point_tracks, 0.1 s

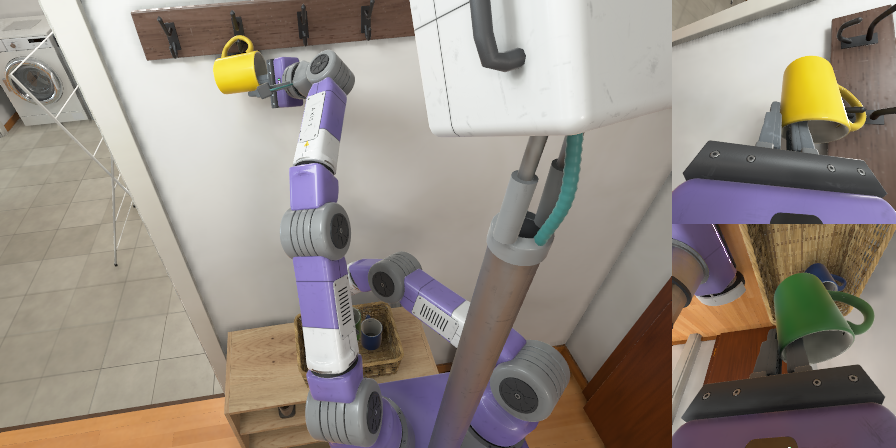R 52 326 1311, 48 57 66, -20 -66 72, 13. L -177 -300 932, -75 -11 65, -8 -96 -26, 14. Camera 1417, -4 -73 -68
0: (333.0, 311.6, 1.231)
1: (352.9, 333.1, 1.299)
2: (350.4, 324.0, 1.323)
10: (292.0, 81.1, 0.854)
11: (253.6, 78.8, 0.928)
12: (255.6, 94.7, 0.937)

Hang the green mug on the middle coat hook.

0: (332.9, 311.5, 1.230)
1: (352.4, 331.1, 1.303)
2: (350.9, 325.6, 1.317)
10: (295.2, 84.7, 0.872)
11: (255.5, 82.7, 0.941)
12: (256.9, 92.0, 0.948)
